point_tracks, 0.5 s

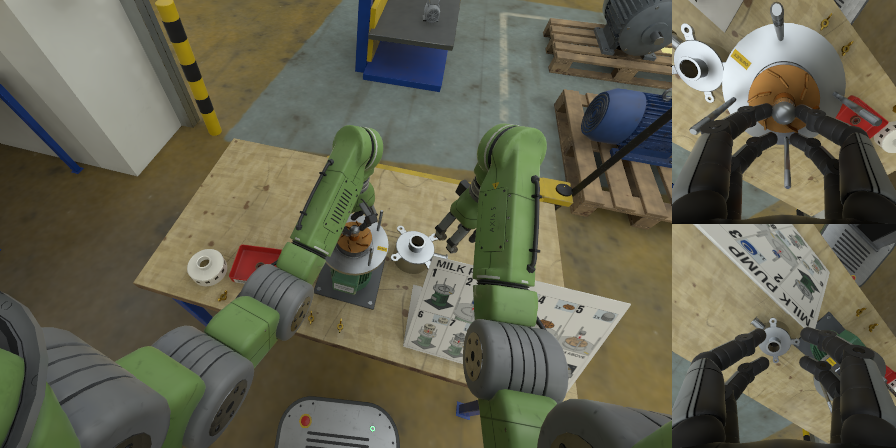R 272 28 701, 0 56 83, -88 40 -27, 36, tips 18 -26 147, 18 26 147, -18 26 147, -18 -26 146. L 40 0 796, 0 56 83, -91 34 -23, 22, tips 18 18 146, 18 -19 146, -18 -15 146, -18 15 146. Base. Head 6 56. Camera 1662, 0 -56 -83
0: (477.8, 202.6, 0.602)
1: (467.1, 230.7, 0.709)
2: (447.6, 241.0, 0.693)
3: (0.018, -0.026, 0.147)
4: (0.018, 0.026, 0.147)
5: (-0.018, 0.026, 0.147)
6: (-0.018, -0.026, 0.146)
10: (352.9, 192.7, 0.696)
11: (343.2, 225.9, 0.791)
12: (358.1, 220.2, 0.801)
13: (0.018, 0.018, 0.146)
14: (0.018, -0.019, 0.146)
15: (-0.018, -0.015, 0.146)
16: (-0.018, 0.015, 0.146)
base: (0.000, 0.000, 0.000)
head: (0.097, 0.975)

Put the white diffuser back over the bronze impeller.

0: (477.8, 202.6, 0.602)
1: (467.1, 230.7, 0.709)
2: (447.6, 241.1, 0.693)
3: (0.018, -0.027, 0.147)
5: (-0.018, 0.026, 0.146)
6: (-0.018, -0.025, 0.146)
10: (360.8, 193.5, 0.695)
11: (353.8, 221.6, 0.799)
12: (361.6, 226.2, 0.791)
13: (0.018, -0.001, 0.138)
14: (0.018, 0.009, 0.134)
15: (-0.018, 0.008, 0.136)
16: (-0.018, -0.007, 0.135)
